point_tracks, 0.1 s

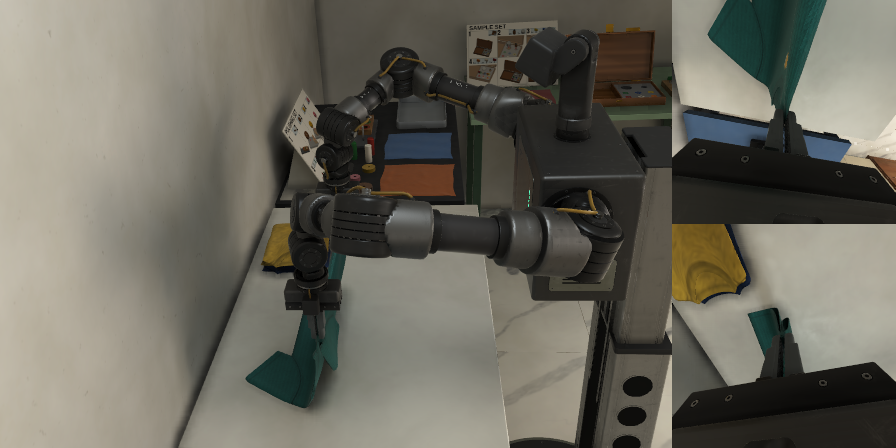R 14 3 1794, 9 86 50, 99 -1 -15, 5. L -38 227 1417, 8 86 50, 99 -1 -14, 5. Base. Camera 1112, -8 -86 -50
0: (336.5, 183.9, 1.734)
1: (335.8, 224.1, 1.796)
2: (345.0, 223.9, 1.793)
10: (311.2, 284.0, 1.358)
11: (322.8, 330.7, 1.416)
12: (311.3, 330.6, 1.419)
base: (0.000, 0.000, 0.000)

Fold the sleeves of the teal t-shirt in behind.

0: (336.5, 183.9, 1.734)
1: (335.4, 224.0, 1.796)
2: (345.4, 223.9, 1.792)
10: (311.3, 284.0, 1.357)
11: (323.2, 330.7, 1.415)
12: (310.9, 330.6, 1.419)
